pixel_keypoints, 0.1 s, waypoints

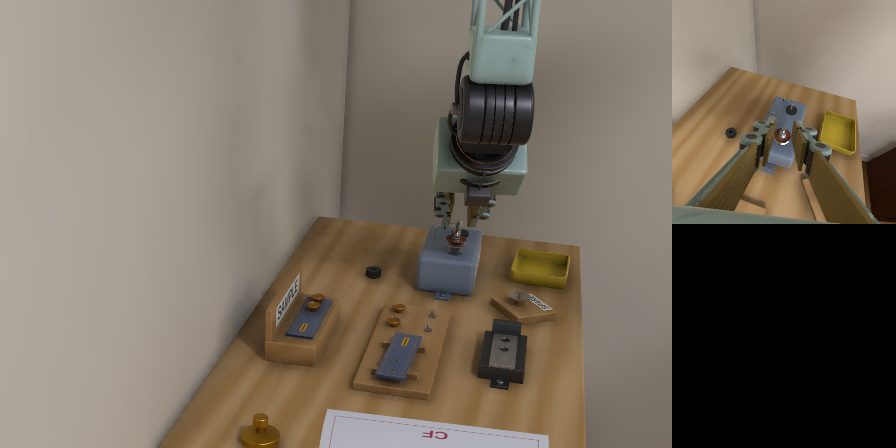R 191 -19 1603, -2 36 93, 100 5 0, 28. Camera 1507, 5 -94 -34

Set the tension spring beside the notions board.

R632440506605485505637487505
